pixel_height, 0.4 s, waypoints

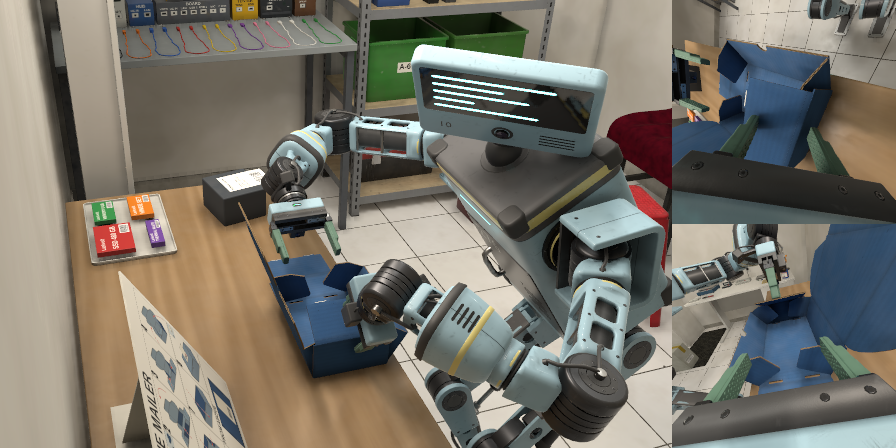R -21 817 1274, 32 31 -89, -94 -1 -34, 96. L 63 829 1061, -21 78 58, 27 62 -74, 68. Base. Camera 917, 2 51 86, 100 -3 0

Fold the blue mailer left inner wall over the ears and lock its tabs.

R315265086482500492500 L355325087500500500499 B500500500
